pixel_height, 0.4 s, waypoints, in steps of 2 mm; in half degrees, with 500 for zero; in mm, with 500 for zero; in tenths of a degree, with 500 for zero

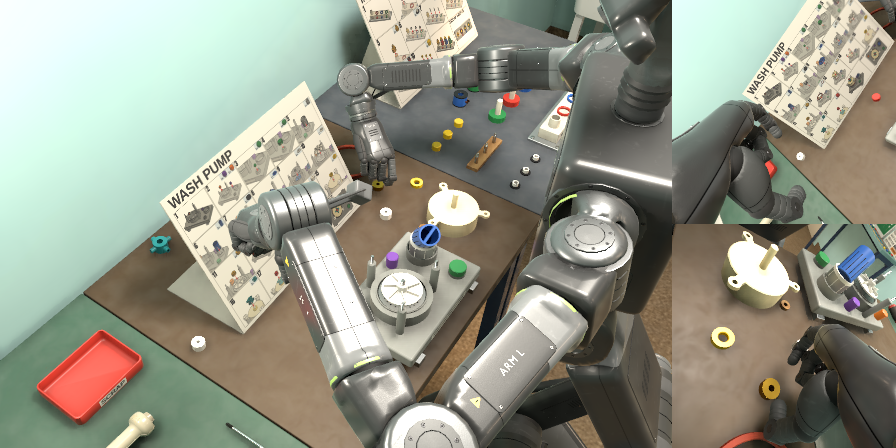R 103 1072 1169, 1 100 0, 41 -1 -91, 28, tips 16 17 106, 16 76 107, 6 44 74, -10 40 66, -22 39 60. L -84 784 676, -1 100 1, 49 1 -87, 41, tips 15 -8 117, 15 -85 118, 6 -43 74, -10 -40 66, -21 -39 59. Base. Camera 1927, 0 72 69, 100 -1 0

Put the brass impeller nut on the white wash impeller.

R376187411500500500496t500502500i500498500m500499500r500499500l500500501 L274259571500500500501t500500500i500499500m500499499l500500499 B500500500
